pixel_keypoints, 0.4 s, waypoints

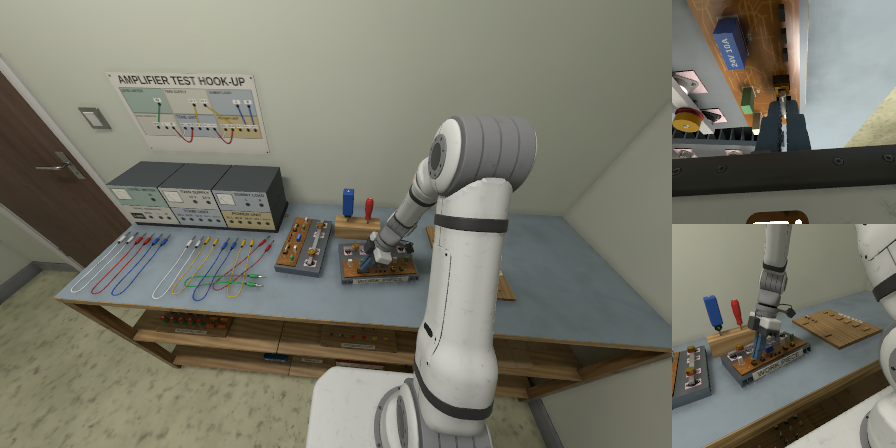R 98 148 783, -42 68 60, 6 68 -73, 5. Base. Camera 717, 0 -73 -68

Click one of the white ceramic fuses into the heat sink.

R545534510526561505526567514 B500500500
